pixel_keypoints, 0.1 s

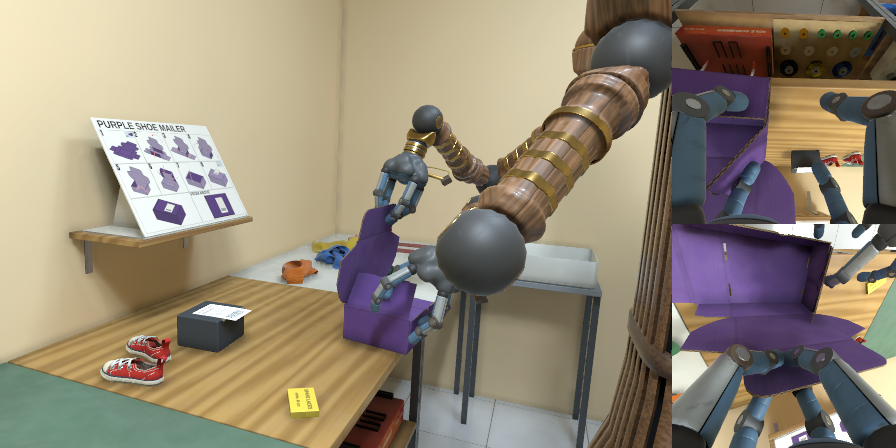R 135 -17 1309, -39 92 -6, -84 -38 -39, 3, tips 0 -12 177, 10 0 177, -1 11 178, -10 1 178. L 146 200 1111, -55 77 32, 29 53 -80, 120, tips 0 72 179, 72 0 179, -4 -67 179, -71 0 179. Base. Camera 471, 3 -99 -16

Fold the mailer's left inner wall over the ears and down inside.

R567428499552492497547489500t501524483i467509474m500461468r538499469 L597573505579667503553601508t500499500i500500500m506492500 B500500500
